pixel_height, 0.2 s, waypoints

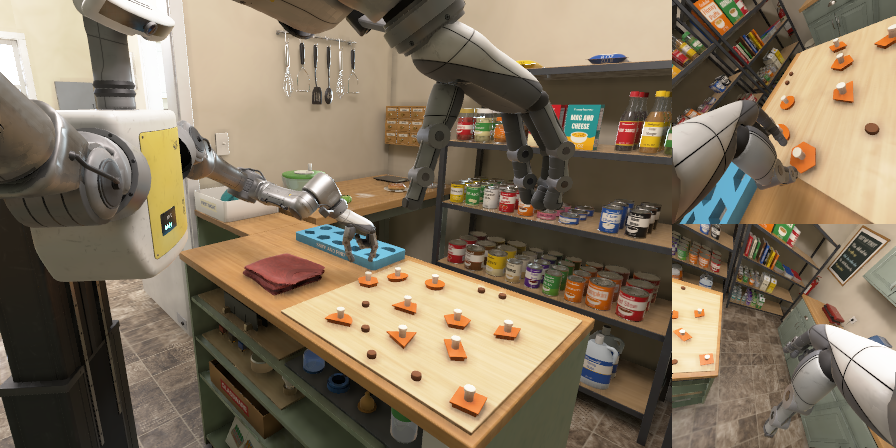R 132 79 372, 0 100 0, 99 0 10, 104, tips 9 -10 133, 25 112 135, 7 113 135, -11 113 131. L 76 423 1086, 4 100 1, -100 4 -5, 22, tips 14 -24 134, 17 -77 136, 7 -47 80, -11 -43 71. Base. Camera 515, 0 28 96, 100 0 0

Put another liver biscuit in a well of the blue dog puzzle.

R473192436500500500500 L363263092499520499501t500500500i500500500m500500500r500500500 B500500500
